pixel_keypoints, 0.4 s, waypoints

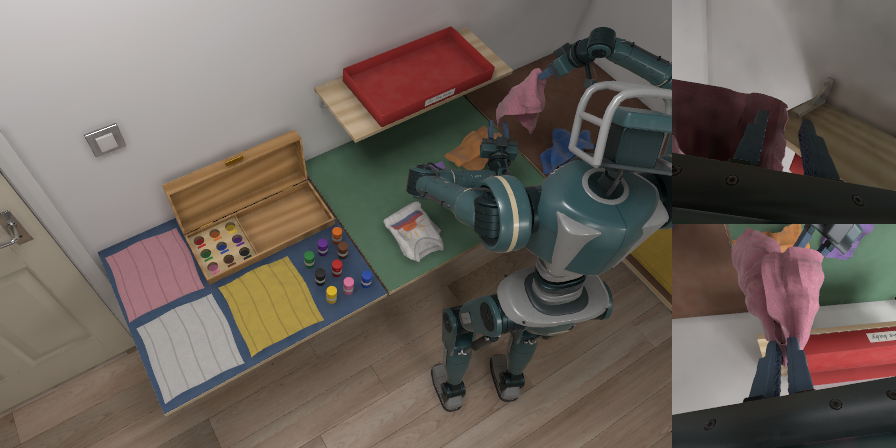R 608 -435 1610, -34 14 93, -76 55 -36, 9. L 531 -323 1813, 10 -89 45, -99 -9 5, 34. Base. Camera 1570, 2 -54 -84

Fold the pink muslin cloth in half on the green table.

R737250500708274499704278501 L661397500657352500663352501 B500500500
